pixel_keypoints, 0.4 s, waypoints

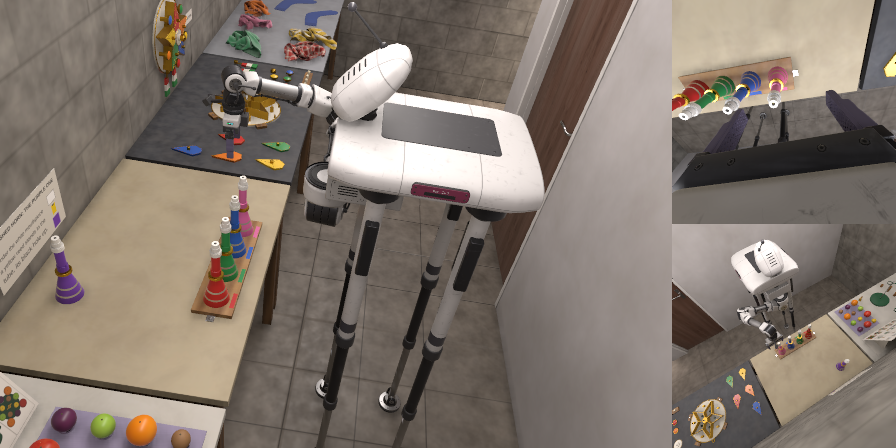R -327 -254 1755, -12 76 64, 3 -64 77, 110. Base. Camera 1301, 12 -76 -63

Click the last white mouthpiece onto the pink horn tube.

done
